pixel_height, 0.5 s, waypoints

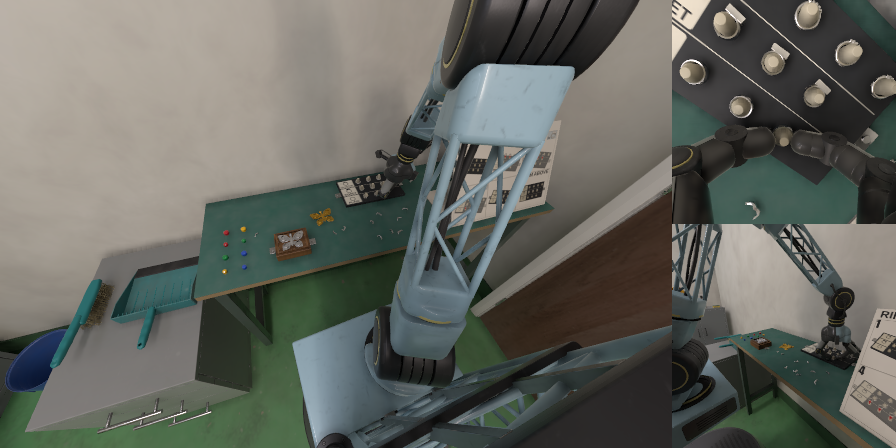R 210 604 679, -11 98 17, 63 -6 77, 13, tips 0 -20 158, 30 120 161, 0 16 160, -30 120 161. Camera 624, 0 77 64, 100 0 0

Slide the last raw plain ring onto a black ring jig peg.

R387190019500500500511t500495500i500498501m500506500r500501500
